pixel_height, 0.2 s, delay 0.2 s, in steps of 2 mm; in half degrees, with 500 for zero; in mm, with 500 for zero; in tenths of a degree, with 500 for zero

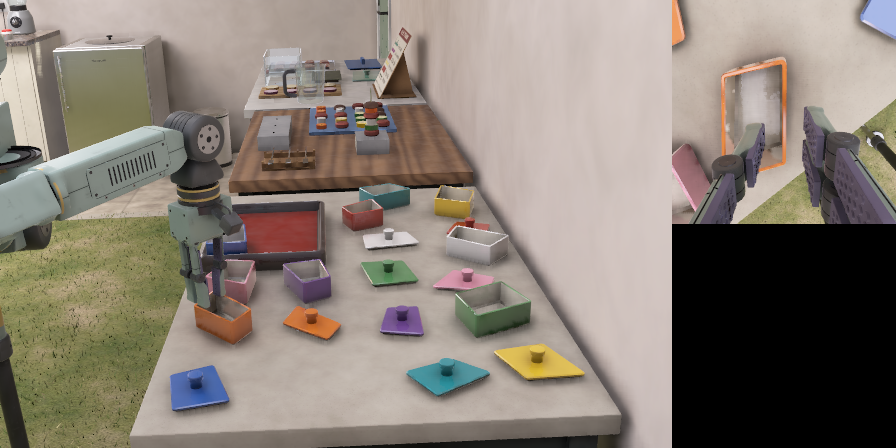R -219 505 1083, 0 100 0, -68 0 -74, 28. Base. Camera 1409, -1 35 94, 100 4 0

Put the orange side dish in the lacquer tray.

R208293447500500500500 B500500500
